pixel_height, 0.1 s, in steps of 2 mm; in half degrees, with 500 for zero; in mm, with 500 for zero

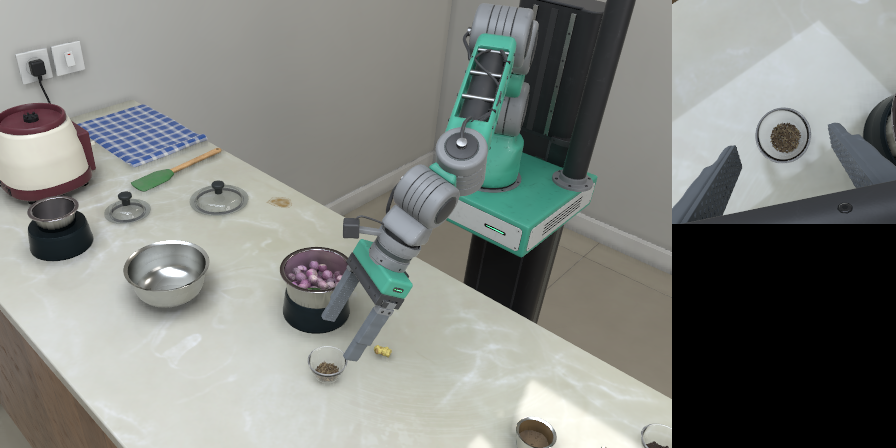R 30 709 747, -45 88 -18, -37 0 93, 85. Camera 1655, 2 56 83, 100 -3 0

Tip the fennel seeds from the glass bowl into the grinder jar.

R338337467
